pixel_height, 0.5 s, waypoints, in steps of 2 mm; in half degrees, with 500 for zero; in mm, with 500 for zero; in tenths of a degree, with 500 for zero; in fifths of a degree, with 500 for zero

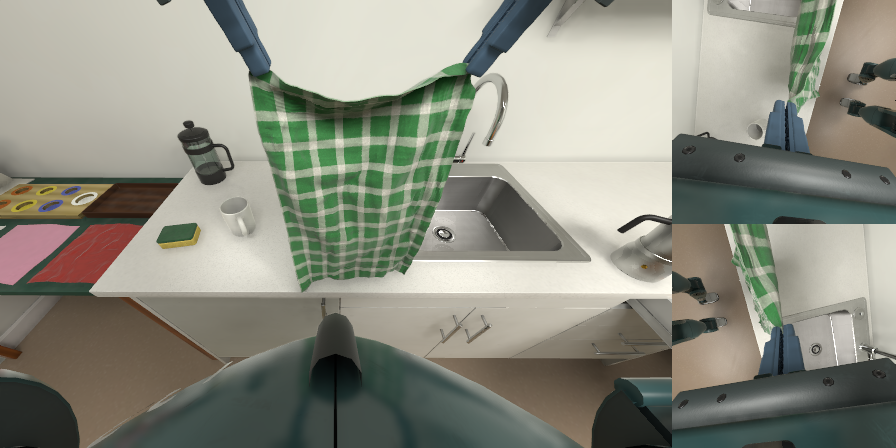R 160 51 306, -30 91 29, 1 -30 95, 2. L -88 50 306, 29 91 28, 0 30 -95, 2. Base. Head 0 46. Camera 1422, 0 72 70, 100 0 0

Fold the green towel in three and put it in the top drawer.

R480054688501500500498 L255054688500500500501 B500500500
